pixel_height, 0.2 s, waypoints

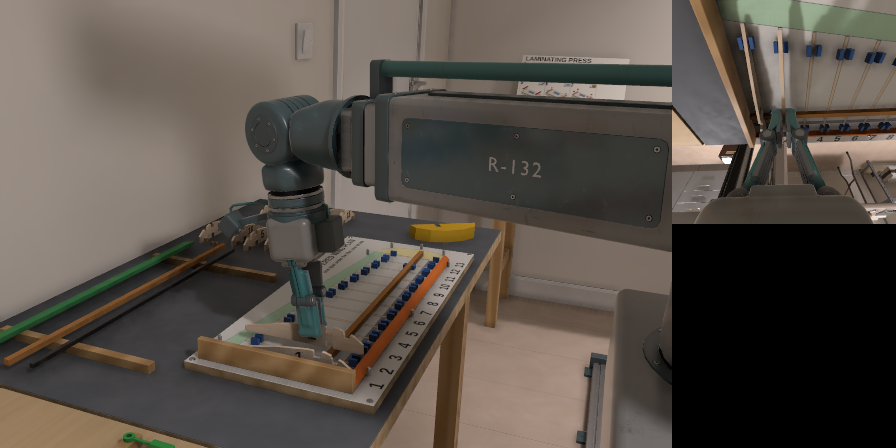R -21 342 726, 13 99 -5, 38 0 92, 3. Camera 397, 1 29 96, 100 -2 0

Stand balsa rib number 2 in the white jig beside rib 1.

R311335037499500500497
